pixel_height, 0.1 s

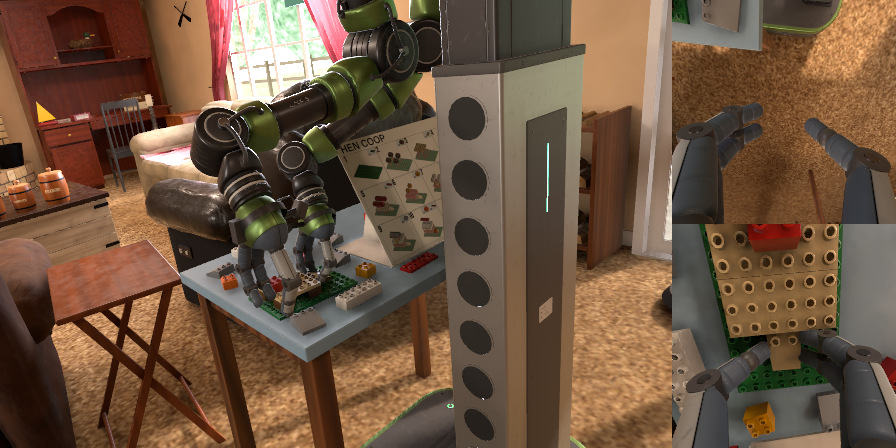R -99 433 941, -16 99 -4, -61 -6 79, 25, tips 0 -21 144, 12 21 146, -12 21 146. L -130 322 629, 0 100 0, 65 0 -76, 42, tips 0 30 145, 12 -29 146, -12 -29 147. Base. Camera 462, -4 33 94, 99 13 0

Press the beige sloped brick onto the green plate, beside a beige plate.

R319278015500500499485t500529486i500475490m500473488 L273299140500500500501t500499499i500500499m500500500 B500500500
